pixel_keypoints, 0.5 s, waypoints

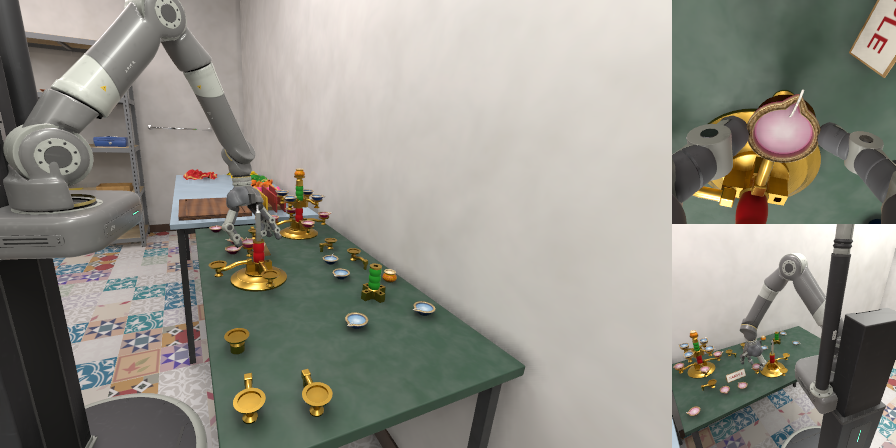R -290 48 1079, 7 98 18, 74 -17 65, 49, tips 0 -38 176, 30 94 176, 0 35 178, -30 95 177. Base. Camera 455, 5 -96 -28

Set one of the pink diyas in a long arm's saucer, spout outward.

R408467500402524497423517503t500496500i500500500m500504500r500501499
